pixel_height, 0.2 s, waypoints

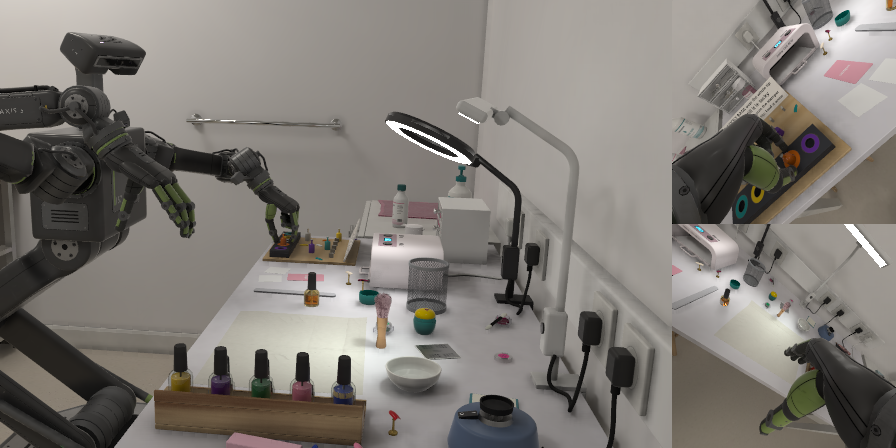R -296 252 1115, 0 100 0, 100 0 -9, 96, tips 15 -12 123, 21 106 124, 4 106 125, -13 107 122, -28 104 102. L -124 412 1736, 5 100 0, -96 4 26, 14, tips 15 -27 124, 15 -67 125, 7 -44 66, -10 -40 59, -22 -40 54. Base. Camera 455, 1 21 98, 100 -3 0

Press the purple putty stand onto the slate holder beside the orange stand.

R153226203500500500500 L283236045t500501500i500500500m500500506r500500504l501501504 B500500500
